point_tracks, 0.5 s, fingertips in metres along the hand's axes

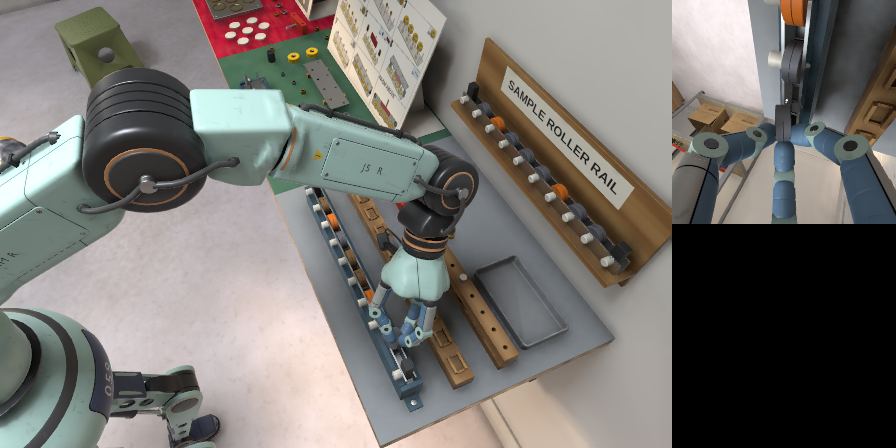R 99 168 701, -13 89 43, 99 14 2, 7, tips 0 -15 146, 11 7 147, -6 4 144. Base. Camera 778, -5 -58 -81
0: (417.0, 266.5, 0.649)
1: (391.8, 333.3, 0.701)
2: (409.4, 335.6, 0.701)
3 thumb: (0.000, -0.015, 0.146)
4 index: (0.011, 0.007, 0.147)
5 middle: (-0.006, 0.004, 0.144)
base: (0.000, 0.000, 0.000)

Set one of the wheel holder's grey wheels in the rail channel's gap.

0: (417.4, 268.0, 0.654)
1: (395.8, 334.2, 0.707)
2: (408.9, 335.9, 0.706)
3 thumb: (0.000, -0.008, 0.143)
4 index: (0.005, -0.002, 0.142)
